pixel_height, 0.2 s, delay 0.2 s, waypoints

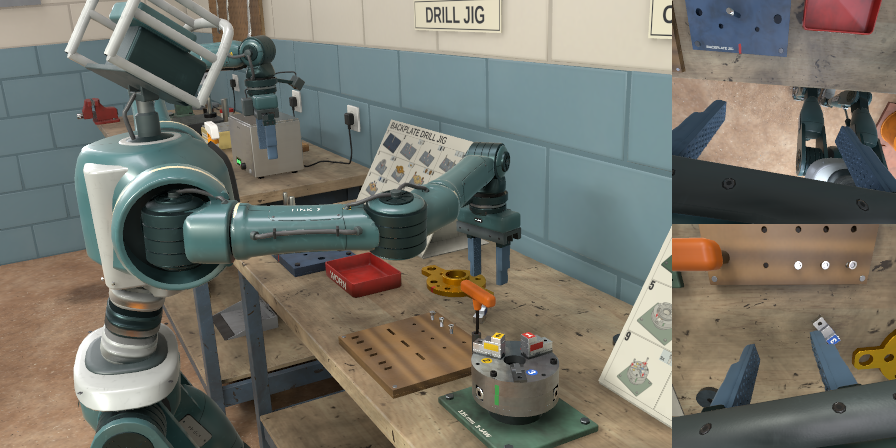R 239 503 1212, 0 100 0, -59 0 81, 52. L -173 316 1558, 0 100 0, 25 0 -97, 110. Base. Camera 628, -2 31 95, 100 7 0

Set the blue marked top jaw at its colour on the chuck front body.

R478281079500443500500 L267147312 B500500500
